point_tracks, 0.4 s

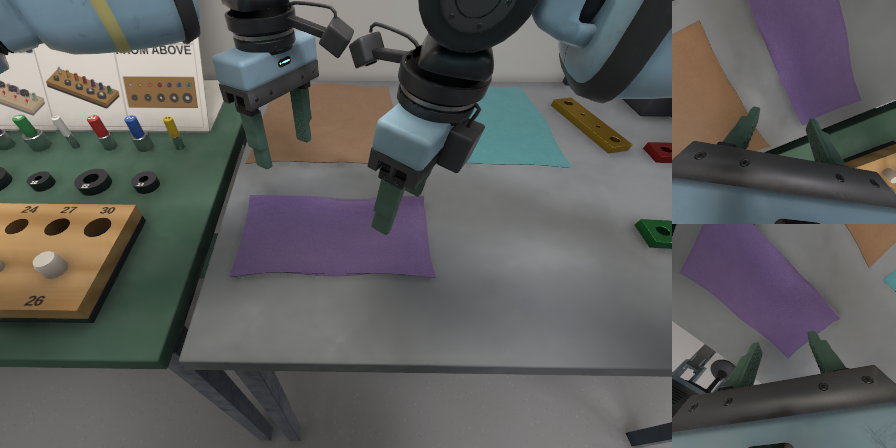R 72 -25 368, -9 64 77, 58 -59 56, 65. L -68 -105 432, 5 71 70, -60 58 -55, 66. Base. Head 0 50. Camera 348, 0 -64 -77
0: (432.7, 102.7, 0.276)
1: (379.6, 223.4, 0.344)
2: (415.9, 181.2, 0.391)
10: (264.9, 43.4, 0.348)
11: (259.3, 158.7, 0.409)
12: (304.4, 129.6, 0.456)
base: (0.000, 0.000, 0.000)
head: (0.000, 0.872)

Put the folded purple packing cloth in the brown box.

0: (407.0, 119.2, 0.261)
1: (347.6, 229.2, 0.342)
2: (408.8, 192.9, 0.377)
10: (282.0, 45.6, 0.349)
11: (269.4, 156.4, 0.418)
12: (324.8, 132.9, 0.450)
